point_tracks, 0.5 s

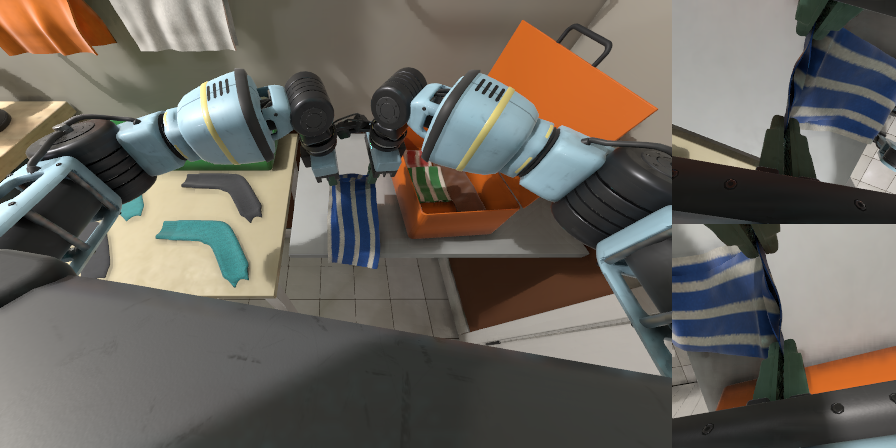R 88 -116 553, -7 42 91, -12 -91 41, 3. L -9 -110 545, 17 38 91, 11 91 -40, 3. Base. Head 9 57. Camera 1301, 0 -54 -84
0: (383.5, 139.4, 0.444)
1: (371.5, 180.0, 0.548)
2: (369.9, 172.4, 0.557)
10: (320.1, 143.2, 0.436)
11: (331.8, 181.9, 0.541)
12: (330.8, 173.9, 0.550)
base: (0.000, 0.000, 0.000)
head: (0.160, 0.999)

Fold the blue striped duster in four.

0: (383.4, 137.2, 0.449)
1: (371.4, 177.5, 0.553)
2: (369.7, 171.0, 0.561)
10: (320.8, 142.9, 0.438)
11: (332.0, 181.1, 0.543)
12: (330.7, 173.2, 0.552)
head: (0.160, 0.998)
